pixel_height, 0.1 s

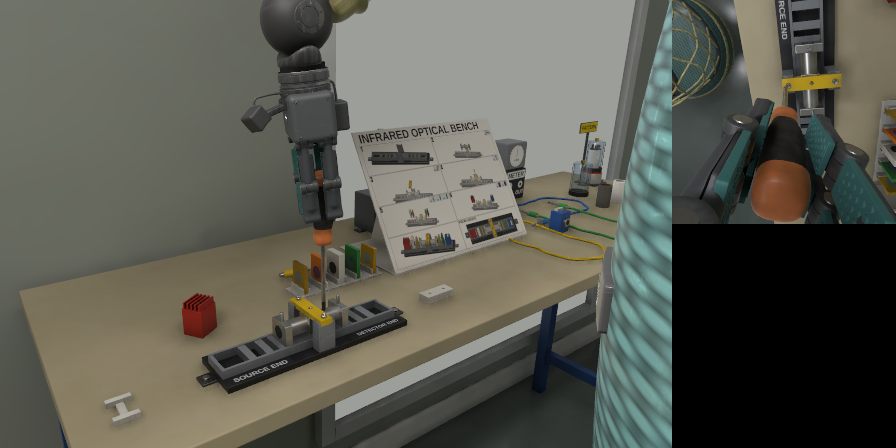R -22 199 685, 11 99 3, -22 -1 97, 28. Camera 433, 0 32 95, 100 0 0

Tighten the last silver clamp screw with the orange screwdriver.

R318204232499492500491
